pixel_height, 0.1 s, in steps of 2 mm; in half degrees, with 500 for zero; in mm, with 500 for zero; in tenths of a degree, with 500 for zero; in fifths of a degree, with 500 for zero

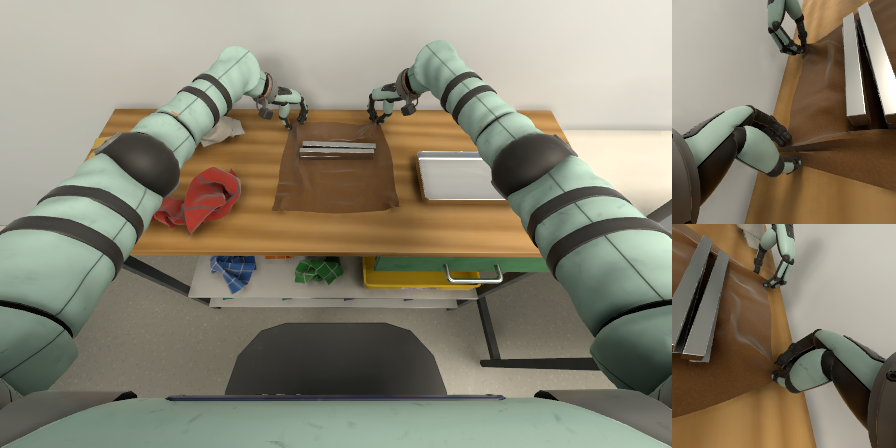R 110 481 563, -2 100 2, -77 -2 64, 0, tips 14 35 103, 18 47 105, 4 48 104. L -108 489 562, 2 100 2, -76 2 -65, 24, tips 13 -22 104, 17 -58 105, 3 -59 105. Base. Head 0 55. Camera 1354, 0 88 47, 100 0 0

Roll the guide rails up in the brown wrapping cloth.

R377119437t500508497i499493497m499498499 L294123430500500500503t500502500i500498501m500500500 B500500500 E499500
